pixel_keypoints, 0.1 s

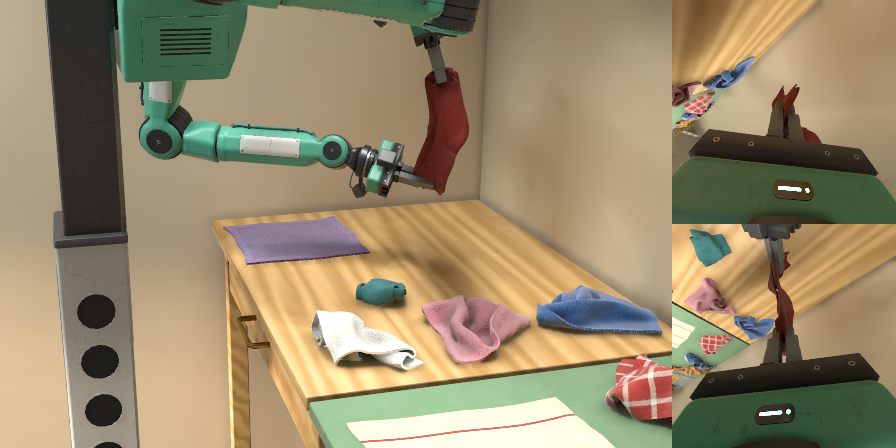R 212 -298 1986, 29 94 20, 24 -27 93, 6. L 194 -88 2052, 94 31 -15, 34 -80 50, 4. Base. Camera 846, 0 -95 -30

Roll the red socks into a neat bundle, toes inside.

R586193501602281503602279500 L535417500592431498590442500 B500500500
